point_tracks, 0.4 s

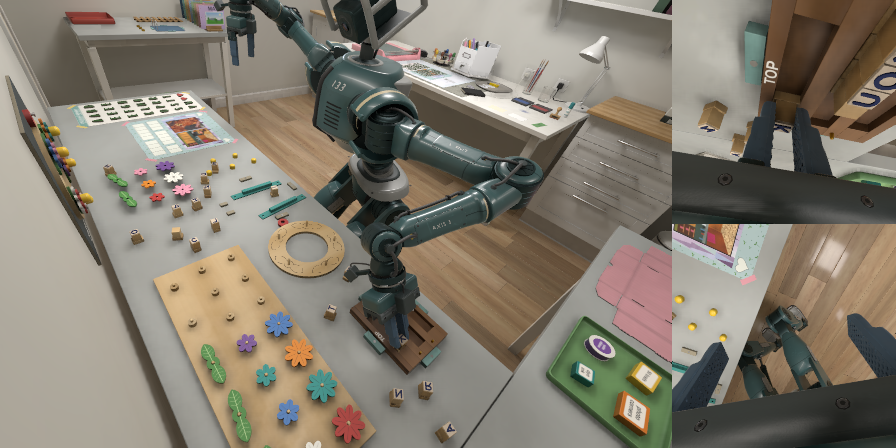R -315 -570 1051, -13 73 67, 22 -64 74, 110. L 126 226 616, 22 93 29, 76 -35 55, 17. Base. Camera 598, 13 -74 -66
0: (239.8, 14.4, 0.971)
1: (233.9, 60.8, 1.003)
2: (250.7, 51.8, 1.100)
10: (388.1, 283.8, 0.581)
11: (403.9, 331.2, 0.626)
12: (391.9, 341.3, 0.606)
base: (0.000, 0.000, 0.000)

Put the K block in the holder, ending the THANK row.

10: (387.7, 284.9, 0.583)
11: (402.4, 333.0, 0.626)
12: (392.7, 341.2, 0.610)
